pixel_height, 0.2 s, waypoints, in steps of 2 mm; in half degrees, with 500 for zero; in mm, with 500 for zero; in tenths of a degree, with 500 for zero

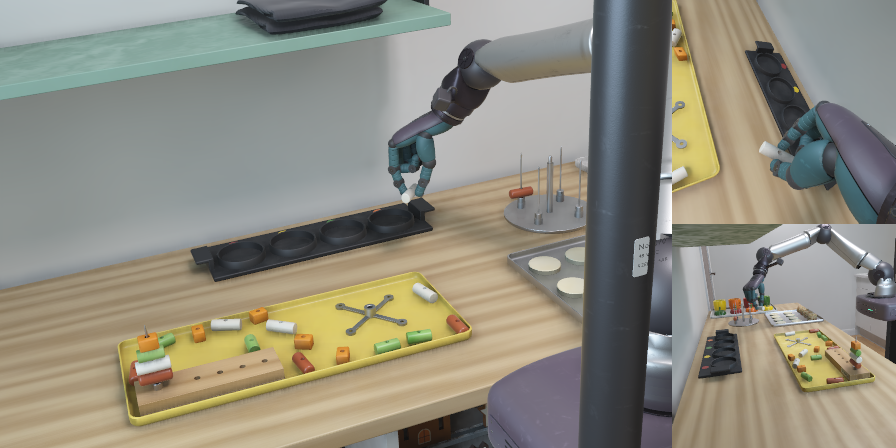R 79 535 1302, -5 99 -10, -88 0 47, 3, tips 15 34 125, 15 62 125, 6 43 69, -10 40 61, -21 40 55. Base. Camera 1498, -4 41 91, 100 9 0

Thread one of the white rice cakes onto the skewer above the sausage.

R442167487500526500497t500504499i500497499m500500500r500500501l500500500 B500500500
